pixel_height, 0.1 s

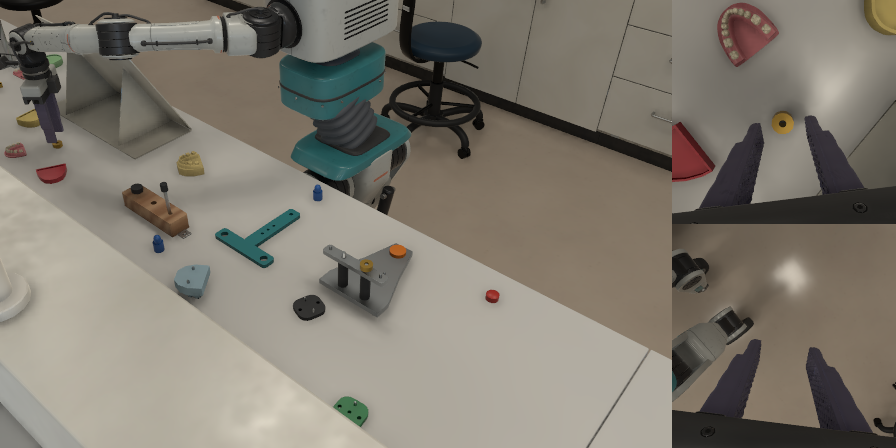R -94 797 1956, 0 100 0, -8 0 100, 49. L -732 922 1528, 0 100 0, -2 0 100, 45. Base. Camera 966, 1 62 78, 100 -1 0

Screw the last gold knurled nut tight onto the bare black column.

R302024168 L055138024500500500500 B500500500
